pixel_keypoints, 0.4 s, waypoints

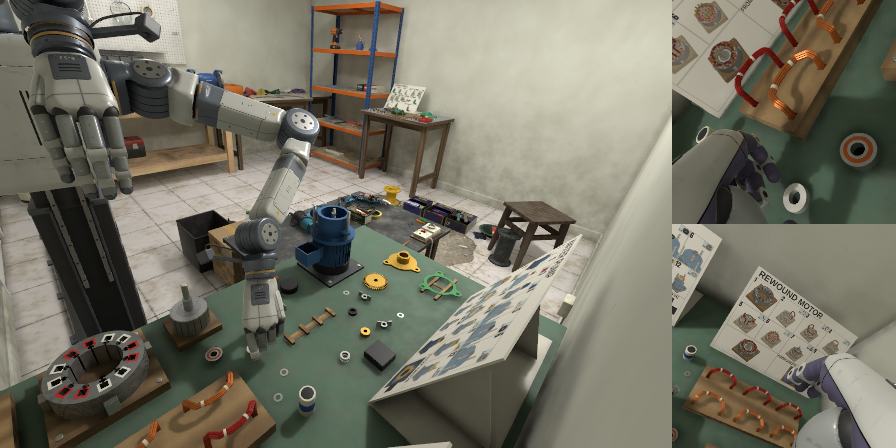R -290 -70 405, -6 88 48, 59 42 -69, 96, tips 15 -12 123, 21 106 124, 4 106 125, -13 107 122, -28 104 102. L -162 246 629, -6 88 48, -23 -48 85, 22, tips 17 -21 106, 17 -73 107, 6 -43 74, -10 -40 66, -21 -39 60. Base. Camera 537, 6 -88 -48

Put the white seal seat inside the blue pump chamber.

Rr500500500 L414623507417677502418699511t500500500i500500500m500500501r500500500l500500500 B500500500
